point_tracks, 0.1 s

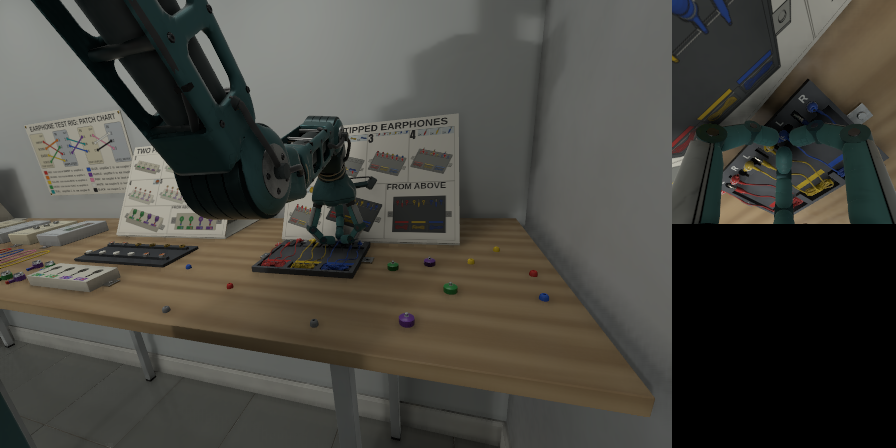R 6 41 668, 9 95 30, -12 31 -94, 15, tips 0 -16 136, 14 8 136, -14 8 137. Base. Camera 255, -10 -95 -30
0: (332.9, 188.2, 0.632)
1: (338.8, 238.4, 0.685)
2: (337.0, 244.2, 0.651)
3: (0.000, -0.016, 0.136)
4: (0.014, 0.008, 0.136)
5: (-0.014, 0.008, 0.137)
base: (0.000, 0.000, 0.000)

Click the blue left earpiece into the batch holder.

0: (332.6, 186.2, 0.630)
1: (338.6, 236.6, 0.683)
2: (336.8, 242.4, 0.650)
4: (0.013, 0.008, 0.136)
